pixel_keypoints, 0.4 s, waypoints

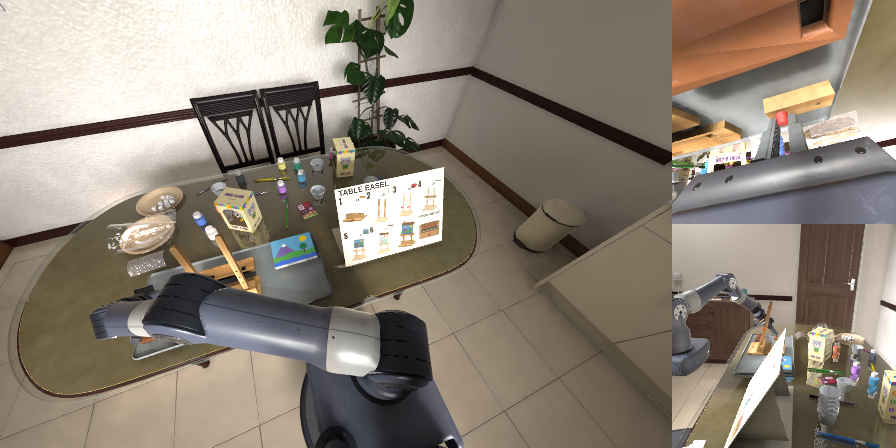R -569 229 746, -21 2 98, -95 25 -21, 14. Base. Camera 769, 0 -63 -78

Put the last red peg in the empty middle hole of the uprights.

R293617405325593420318594425 B500500500
